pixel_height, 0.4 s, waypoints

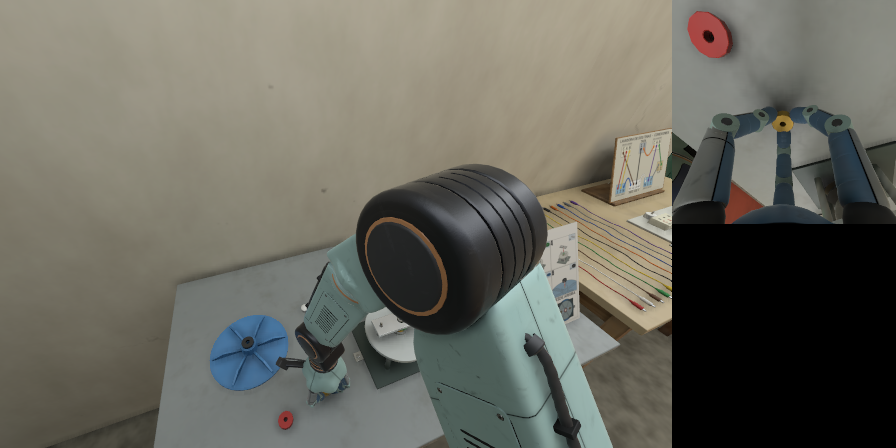R -25 695 259, 0 100 1, 56 -1 83, 19, tips 0 -18 146, 14 8 146, -16 9 146. Base. Camera 721, 0 61 79, 100 0 0

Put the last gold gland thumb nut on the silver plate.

R333365106500466500486t500513493i483491490m517490490
